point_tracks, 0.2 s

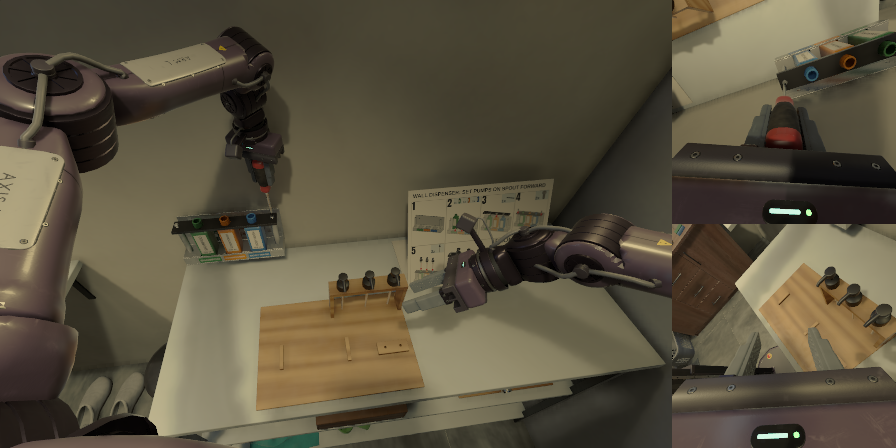R 144 132 561, -74 42 52, 40 -35 85, 56. L -174 -110 731, -1 62 79, -96 -23 17, 29. Base. Head 16 47. Camera 810, 0 -68 -73
0: (477.7, 273.1, 0.498)
1: (409.2, 306.8, 0.529)
2: (416.8, 284.1, 0.593)
10: (252.1, 134.4, 0.637)
11: (252.9, 174.8, 0.735)
12: (271.7, 179.0, 0.727)
base: (0.000, 0.000, 0.000)
head: (0.280, 0.820)

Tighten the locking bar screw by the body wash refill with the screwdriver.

0: (477.8, 273.4, 0.499)
1: (409.3, 307.1, 0.530)
2: (416.9, 284.3, 0.594)
10: (252.4, 133.8, 0.637)
11: (258.4, 176.8, 0.730)
12: (266.8, 175.7, 0.733)
